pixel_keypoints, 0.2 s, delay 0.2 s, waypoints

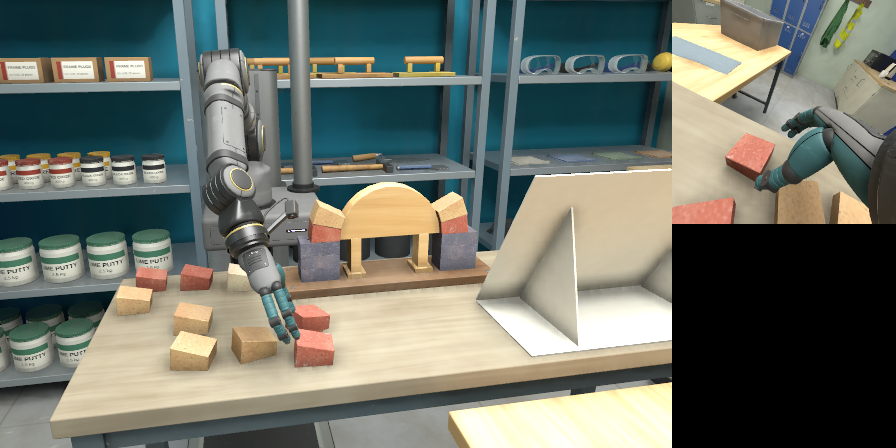R -66 138 756, 40 86 31, 10 30 -95, 70, tips 13 -2 105, 18 81 105, 3 81 105. Base. Camera 423, -1 -95 -30

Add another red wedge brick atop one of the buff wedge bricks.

R426552508461637501462676515t500505500i500495500m500495500 B500499500
